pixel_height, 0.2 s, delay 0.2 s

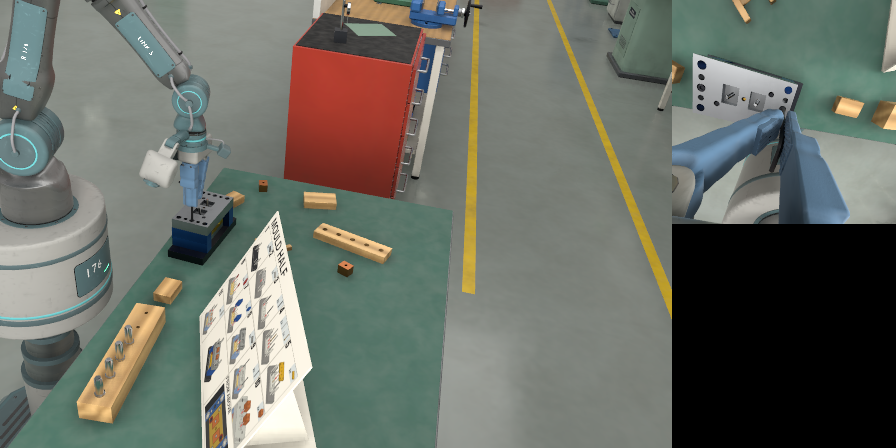R -251 773 1274, -1 100 -3, -27 -3 -96, 4. Base. Camera 924, 6 53 84, 99 -11 0

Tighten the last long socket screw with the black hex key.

R190199152500494500496 B500500500
